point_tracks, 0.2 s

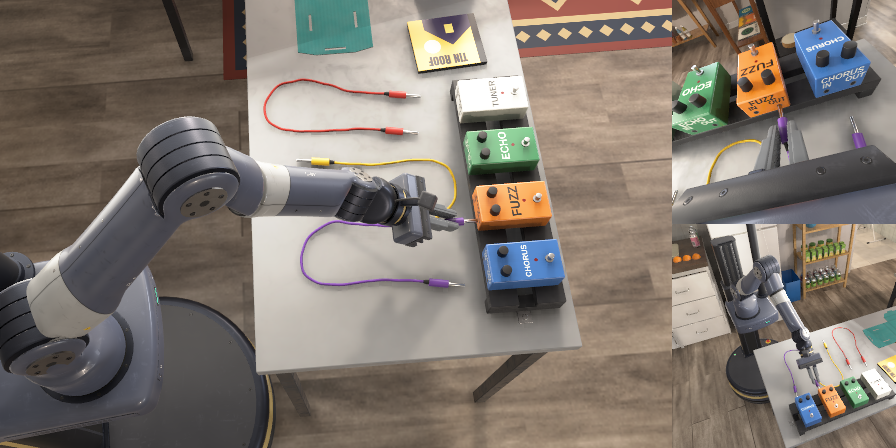R 198 -7 1188, 79 18 59, 7 93 -37, 12. Base. Camera 1162, -2 -38 -92
0: (397.7, 206.2, 1.118)
1: (447.0, 210.7, 1.194)
2: (449.5, 227.9, 1.182)
base: (0.000, 0.000, 0.000)

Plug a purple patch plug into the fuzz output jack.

0: (402.4, 205.5, 1.118)
1: (451.8, 213.4, 1.192)
2: (453.4, 224.0, 1.185)
